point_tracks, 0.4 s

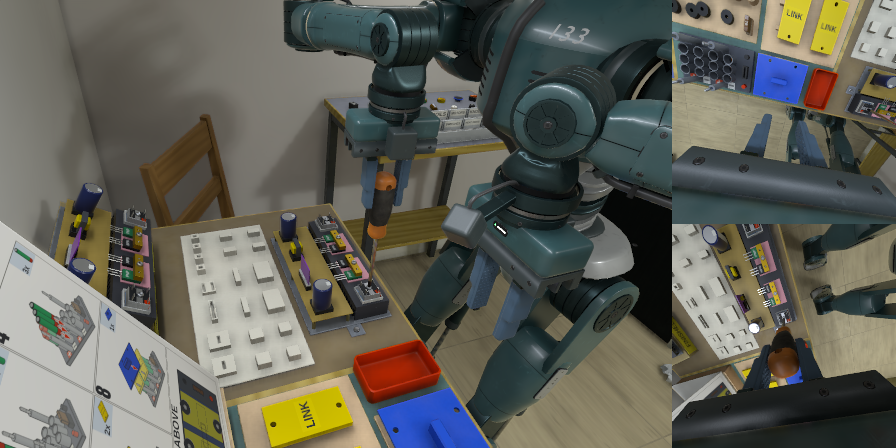R 64 -38 627, -6 83 55, 97 -9 25, 32. L 158 88 456, -6 83 56, -35 -54 76, 34. Base. Camera 534, 6 -83 -56
0: (392.7, 112.5, 0.561)
1: (363.3, 197.2, 0.621)
2: (398.5, 194.4, 0.634)
10: (526.5, 210.4, 0.389)
11: (475.2, 292.6, 0.477)
12: (508.4, 329.8, 0.435)
base: (0.000, 0.000, 0.000)

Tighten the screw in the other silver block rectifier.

0: (392.7, 114.2, 0.562)
1: (368.6, 192.2, 0.637)
2: (393.0, 202.1, 0.619)
10: (526.5, 210.2, 0.389)
11: (475.2, 292.5, 0.477)
12: (508.4, 329.7, 0.435)
